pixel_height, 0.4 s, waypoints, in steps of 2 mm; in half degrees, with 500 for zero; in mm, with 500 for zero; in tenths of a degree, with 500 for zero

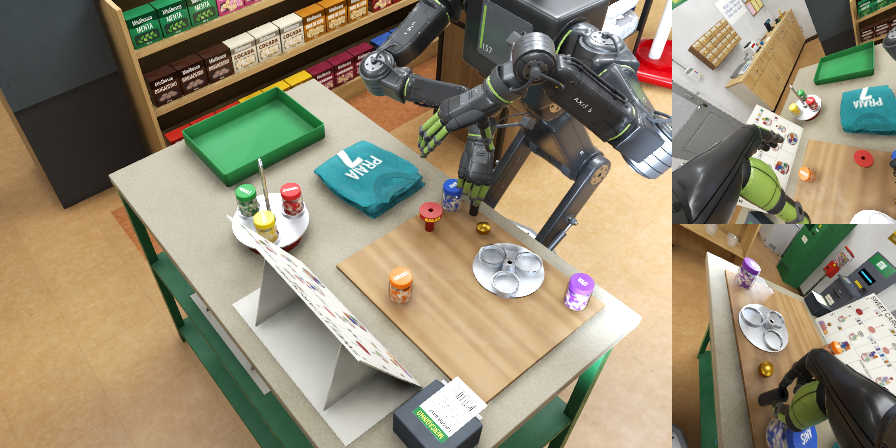R 276 1059 1072, -9 100 1, -14 0 -99, 7, tips 15 30 124, 16 62 125, 7 44 71, -10 40 63, -21 39 57. L 184 754 902, 1 100 0, 99 -1 -14, 96, tips 15 12 123, 21 -106 124, 4 -106 125, -13 -107 122, -28 -104 102. Base. Camera 1955, -4 73 69, 100 6 0

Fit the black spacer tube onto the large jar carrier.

R478178477500500500493t501513497i502489496m500500496r500500496l500500497 L456144601 B500500500
